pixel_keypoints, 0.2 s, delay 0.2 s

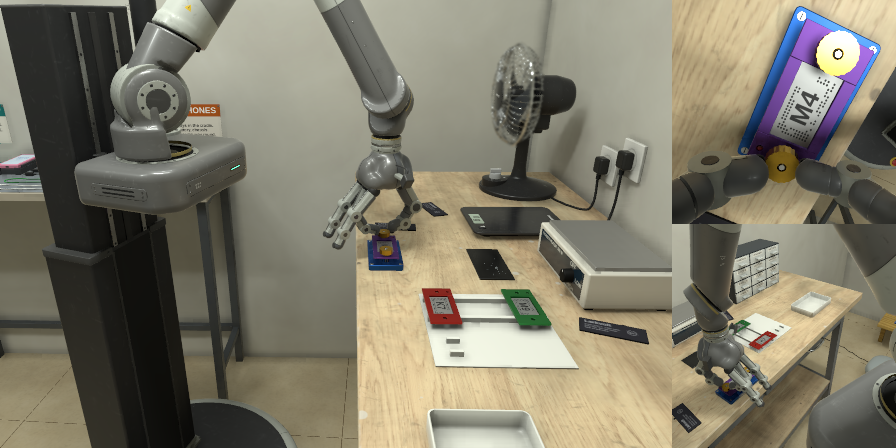R 100 16 1076, 0 93 38, -95 12 -30, 17, tips 0 -23 158, 30 110 168, 0 18 160, -30 111 168. Camera 459, -1 -93 -38

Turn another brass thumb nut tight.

R548428500551510495541509505t500502499i500500500m500498499r500500499
